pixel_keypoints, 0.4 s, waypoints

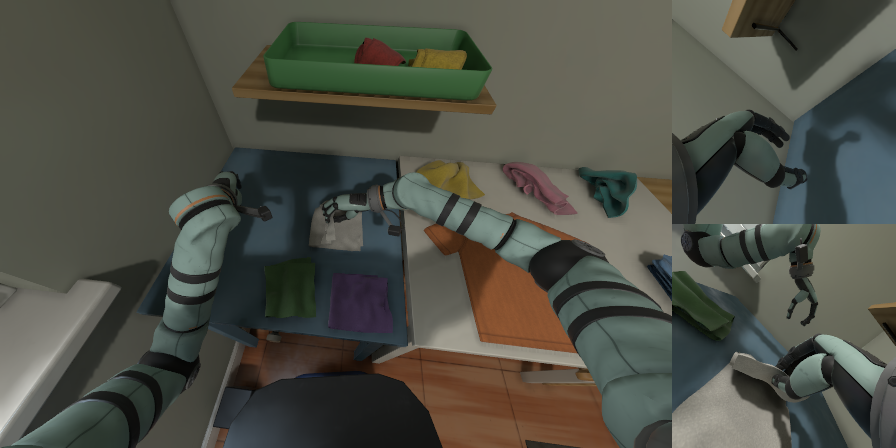R -10 -11 584, -49 47 73, -87 -35 -36, 0, tips 13 37 102, 19 48 105, 4 50 105. L -227 -63 523, -12 24 96, 28 94 -20, 44, tips 12 -11 105, 18 -68 105, 3 -68 106. Base. Head -3 41. Camera 1265, 1 -58 -82

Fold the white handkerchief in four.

R532463527507501520501497519t502514494i499489495m500494498 L383423500405479499400438501t500500500i500500500m500500500 B500500500
